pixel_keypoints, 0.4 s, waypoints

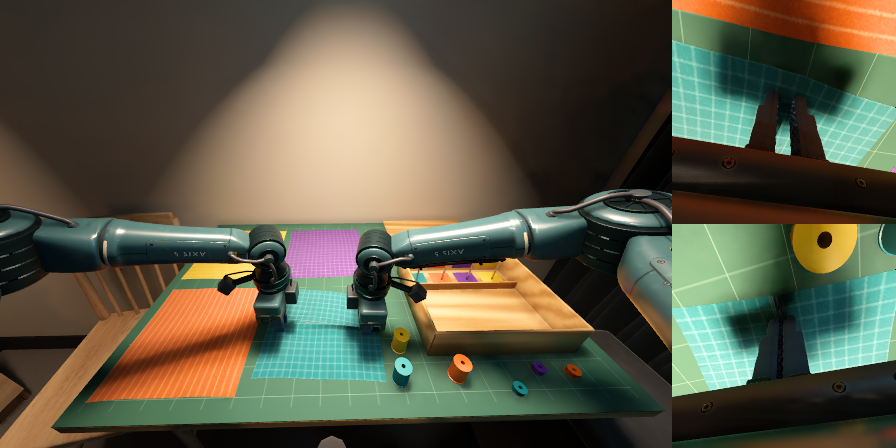R 65 225 489, -1 85 52, -2 52 -85, 2. L -122 219 499, 0 86 51, 1 -51 86, 13. Base. Head -1 31. Camera 1258, 0 -86 -51

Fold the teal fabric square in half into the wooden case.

R534596505528649498529658510 L437593495445645484443657506
